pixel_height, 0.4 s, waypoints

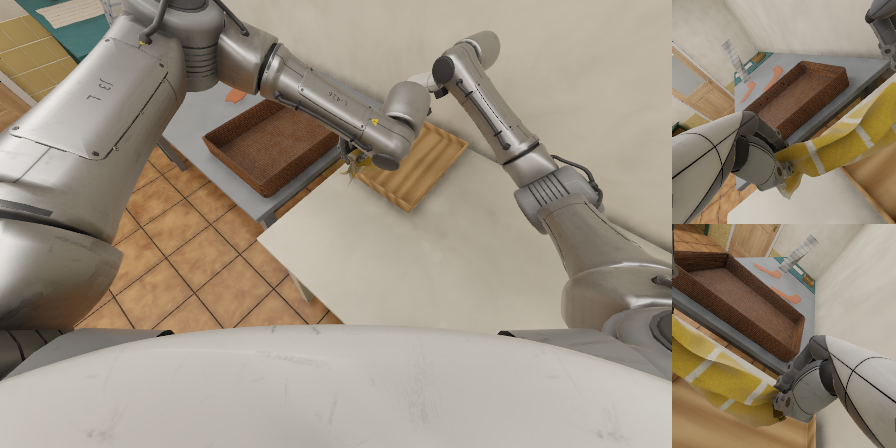R 216 476 640, 4 100 4, -69 0 72, 0, tips 16 37 134, 24 50 134, 6 51 135, -11 51 131. L 59 477 472, 0 100 0, 67 0 -75, 0, tips 18 -49 132, 26 -65 135, 6 -65 135, -11 -60 131. Base. Head 0 60. Camera 652, 0 87 49, 100 0 0

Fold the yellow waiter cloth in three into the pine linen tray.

R405123152t502519494i498490495m500494497r500500500 L357164150t501487494i498511496m500504498r500500500 B500500500 E500500
